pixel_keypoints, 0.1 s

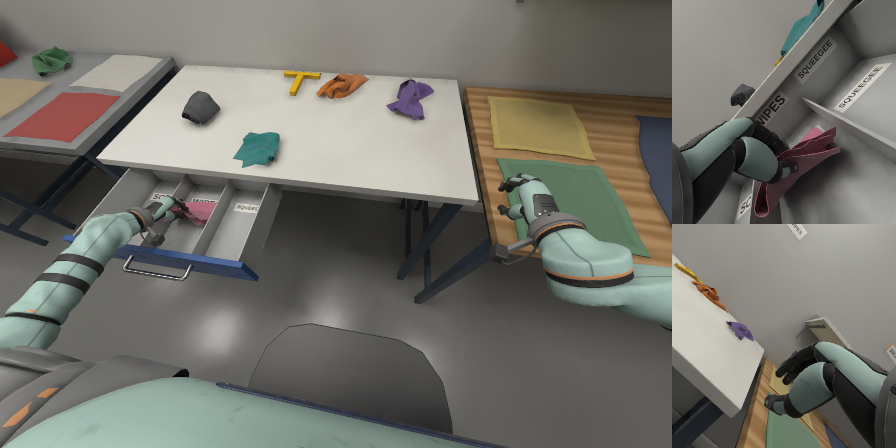R 340 -52 453, 12 -8 99, 12 -99 -10, 25, tips 12 21 104, 18 58 105, 3 58 105. L -470 -32 693, 8 24 97, -16 96 -22, 1, tips 13 -34 104, 16 -47 105, 4 -48 105. Base. Head 10 50. Camera 1305, -3 -50 -87

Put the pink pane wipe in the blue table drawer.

R715457501664479501668442500t500500500i500500500m500499500 L316468514348493510349488508t502484494i500512495m500505498
